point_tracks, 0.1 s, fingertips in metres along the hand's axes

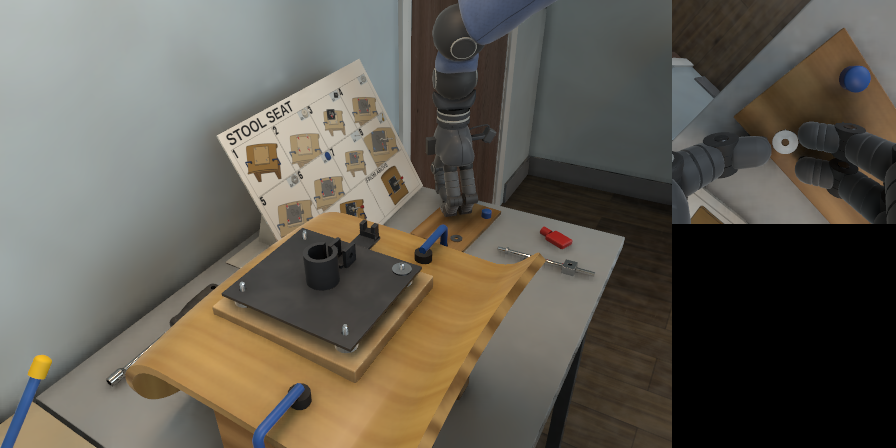R 228 -38 1161, 7 84 54, 17 52 -83, 19, tips 0 -22 158, 15 20 160, -15 20 160. Base. Camera 625, -7 -84 -54
0: (450.7, 150.2, 1.096)
1: (445.2, 199.6, 1.177)
2: (451.7, 209.2, 1.144)
3 thumb: (0.000, -0.022, 0.158)
4 index: (0.015, 0.020, 0.160)
5 middle: (-0.015, 0.020, 0.160)
base: (0.000, 0.000, 0.000)

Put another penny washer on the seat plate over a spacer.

0: (450.8, 152.8, 1.098)
1: (445.2, 201.8, 1.180)
2: (451.7, 211.6, 1.147)
3 thumb: (0.000, -0.021, 0.158)
